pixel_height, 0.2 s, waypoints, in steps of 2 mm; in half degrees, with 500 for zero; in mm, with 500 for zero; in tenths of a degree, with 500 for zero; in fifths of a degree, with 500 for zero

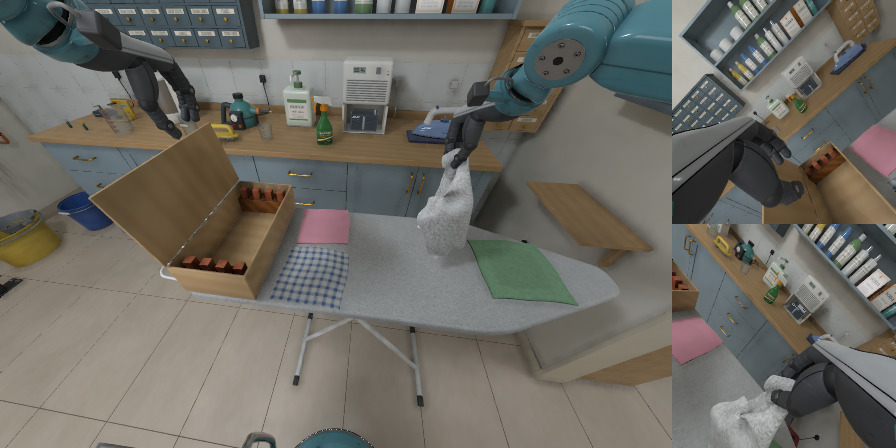R 239 215 415, 0 100 0, -3 0 100, 0, tips 16 42 123, 21 56 124, 4 55 124. L -256 130 389, 3 98 20, -9 20 -98, 36, tips 15 -21 124, 21 -72 126, 4 -72 125. Base. Head 6 43. Camera 1397, 0 68 73, 100 0 0

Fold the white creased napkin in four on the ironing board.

R453149600500502500500t501512495i499489496m500496498 L181121633500500500501t501499500i500500500m500500500
